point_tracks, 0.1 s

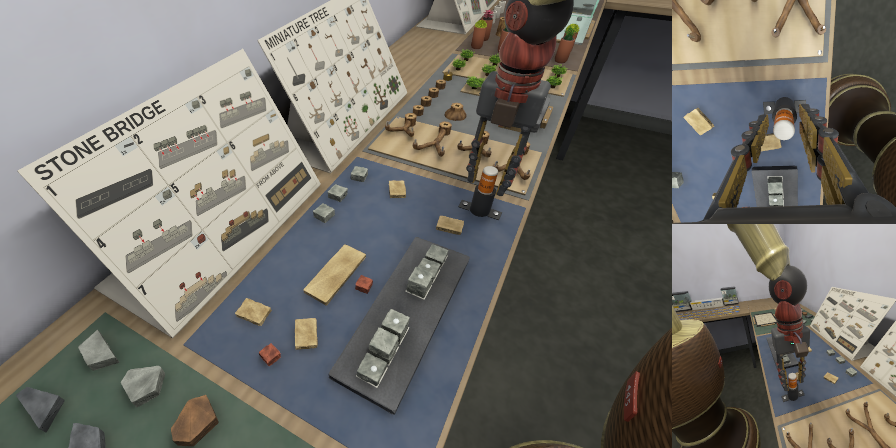R 279 -88 736, 3 71 70, 86 34 -38, 43. Base. Camera 545, -4 -72 -70
0: (505.9, 115.4, 0.651)
1: (471.1, 169.5, 0.748)
2: (506.1, 179.9, 0.724)
base: (0.000, 0.000, 0.000)

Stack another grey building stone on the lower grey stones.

0: (506.4, 114.8, 0.650)
1: (471.5, 169.1, 0.747)
2: (506.6, 179.4, 0.723)
